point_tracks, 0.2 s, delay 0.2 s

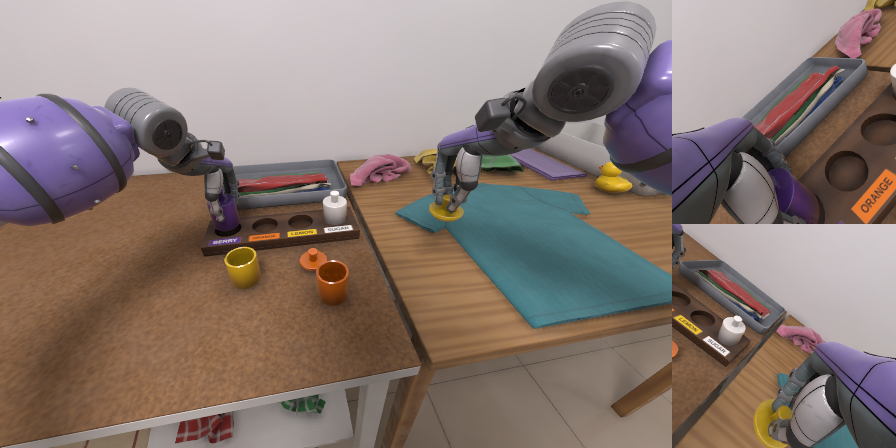R 175 -38 425, 0 80 60, -24 -59 77, 8, tips 16 34 124, 22 57 126, 4 56 125, -12 51 122. L -222 -36 553, 0 80 59, -7 59 -80, 44, tips 15 -12 124, 21 -70 125, 4 -73 126, -12 -66 122. Base. Head -11 35. Camera 368, 0 -81 -58
0: (470.0, 120.2, 0.353)
1: (451.9, 203.5, 0.415)
2: (442.0, 194.3, 0.436)
3: (0.016, 0.034, 0.124)
4: (0.022, 0.057, 0.126)
5: (0.004, 0.056, 0.125)
6: (-0.012, 0.051, 0.122)
10: (209.6, 148.0, 0.481)
11: (219.6, 213.9, 0.527)
12: (231.8, 197.0, 0.578)
13: (0.015, -0.012, 0.124)
14: (0.021, -0.070, 0.125)
15: (0.004, -0.073, 0.126)
16: (-0.012, -0.066, 0.122)
base: (0.000, 0.000, 0.000)
head: (-0.200, 0.619)

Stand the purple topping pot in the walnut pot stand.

0: (470.2, 120.1, 0.353)
1: (450.6, 202.1, 0.418)
2: (443.5, 195.5, 0.433)
3: (0.017, 0.045, 0.121)
4: (0.021, 0.047, 0.122)
5: (0.004, 0.053, 0.124)
6: (-0.012, 0.050, 0.122)
10: (210.1, 152.3, 0.485)
11: (221.7, 215.2, 0.536)
12: (230.7, 202.2, 0.575)
13: (0.015, -0.030, 0.122)
14: (0.020, -0.060, 0.123)
15: (0.004, -0.068, 0.124)
16: (-0.012, -0.064, 0.121)
